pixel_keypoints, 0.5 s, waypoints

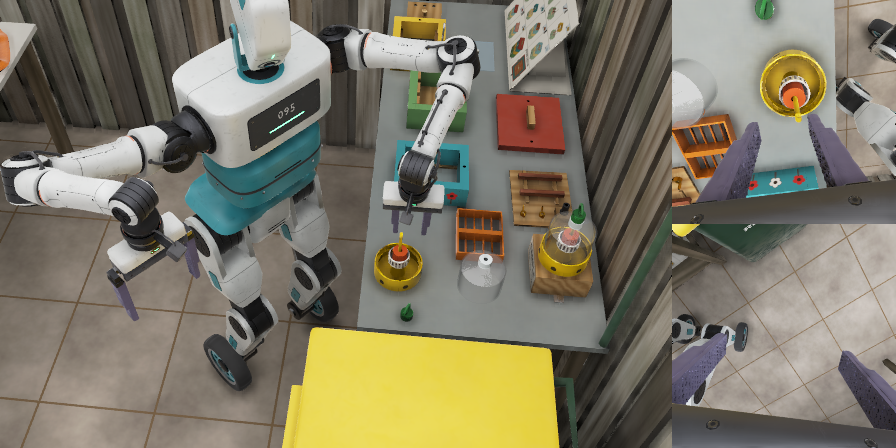R -323 126 1391, 1 63 78, -73 53 -42, 128. L 173 8 1734, 4 47 88, -99 -8 8, 54. Base. Camera 1549, -1 -63 -78

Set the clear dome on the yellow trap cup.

R316542500 L621486488599530483630529487 B500500500
